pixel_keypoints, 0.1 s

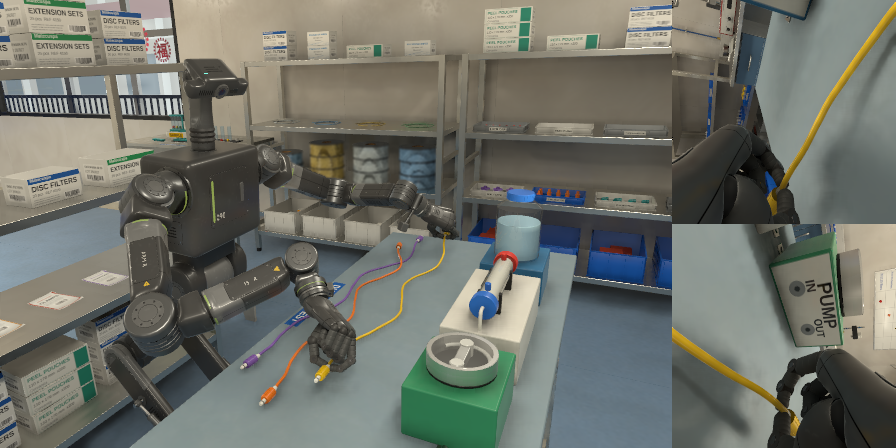R -18 277 954, -24 93 -27, 88 8 -48, 0, tips 19 38 106, 23 52 108, 6 45 63, -10 43 56, -22 42 51. L 354 46 1638, 32 59 74, -89 -8 44, 0, tips 18 -36 106, 19 -53 108, 6 -45 63, -10 -43 56, -22 -42 51. Base. Camera 590, -3 -95 -31

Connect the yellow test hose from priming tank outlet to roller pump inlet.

R505606498491700491501701495t499505498i497495497m500500500r500500500l500500500 L600478479606512478614515472t500495498i501505498m500500500r500500500l501501501 B500500500
